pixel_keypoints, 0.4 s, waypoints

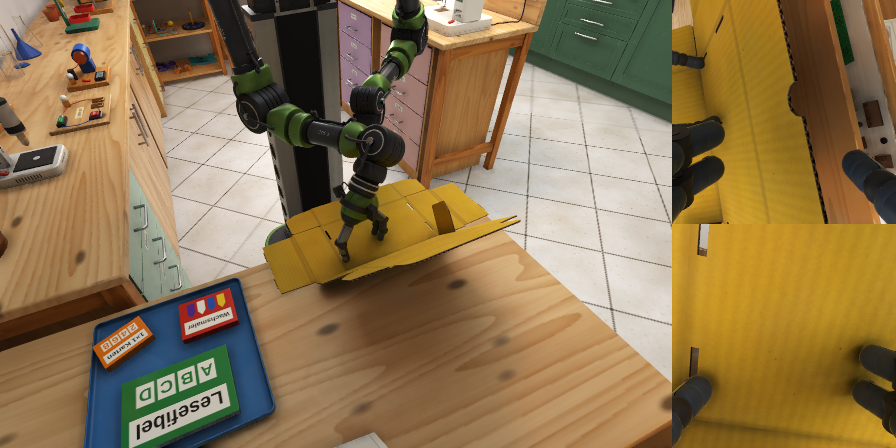R 61 46 832, 10 73 67, 74 -51 44, 85, tips 0 -52 145, 12 52 145, -12 48 146. L 77 -96 980, -6 97 -22, 10 23 97, 70, tips 0 44 146, 12 -43 147, -12 -43 147. Base. Camera 1407, -5 -72 -69

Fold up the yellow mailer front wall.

R522474513509550513539517510t500500501i500497501m500500501 L533368444531440445531425448t500500500i500500500m500500500 B500500500
